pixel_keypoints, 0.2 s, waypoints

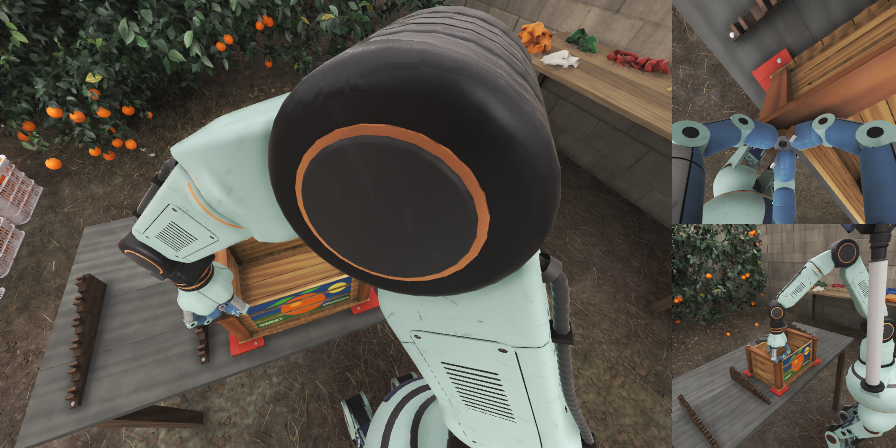R -231 177 544, -2 62 78, 71 -54 45, 10, tips 0 -14 133, 12 6 132, -10 6 132. Base. Head -18 52. Camera 721, 0 -62 -79

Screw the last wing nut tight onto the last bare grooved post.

R367589497383628508393624490t500506497i494494494m502496498 B500500500 E500500
